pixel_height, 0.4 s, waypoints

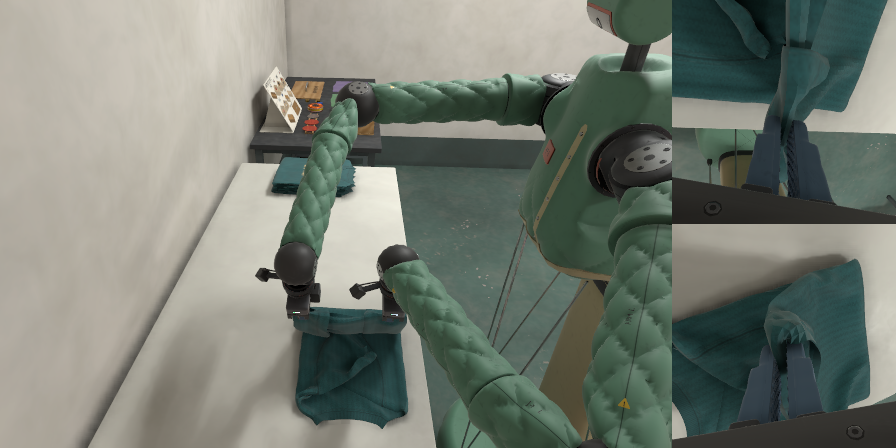R -70 753 789, 3 95 32, 5 -32 95, 7. L 136 754 786, 1 95 32, 5 -32 95, 8. Base. Camera 936, 1 54 84, 100 -1 0

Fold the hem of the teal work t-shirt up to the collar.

R301341131510500500498 L388342131510500499498 B500500500
